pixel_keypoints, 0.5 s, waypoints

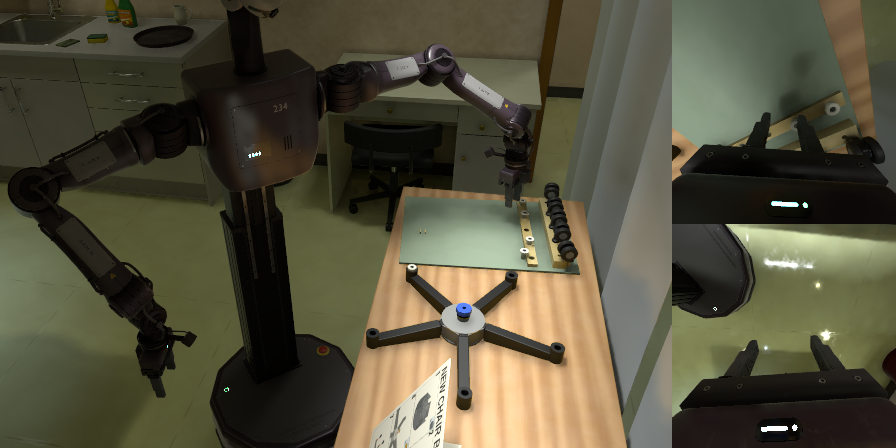R -410 372 1455, 4 82 58, -6 58 -81, 75. L 550 -75 1881, 9 84 54, 69 -44 58, 38. Base. Camera 1127, -4 -82 -58

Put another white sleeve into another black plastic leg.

R320676500 L680401521681443523683457517
